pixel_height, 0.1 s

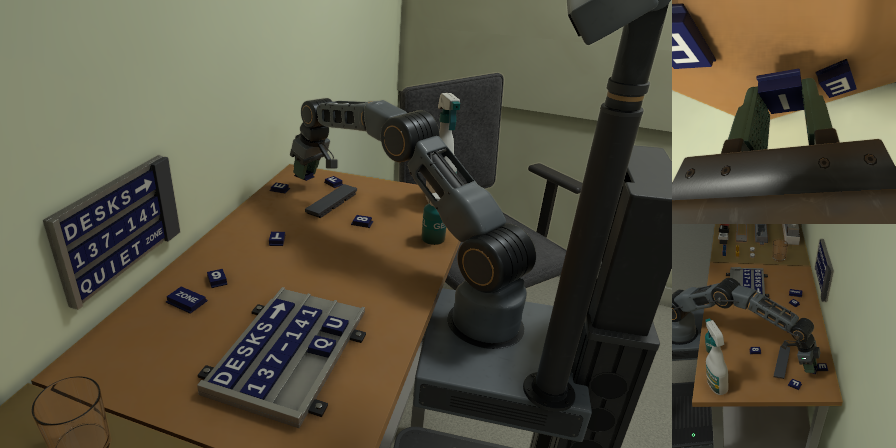R -89 635 1433, -23 95 21, -68 0 -73, 33. Base. Camera 690, 0 49 87, 100 0 0

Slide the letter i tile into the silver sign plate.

R307177057500496500491 B500500500
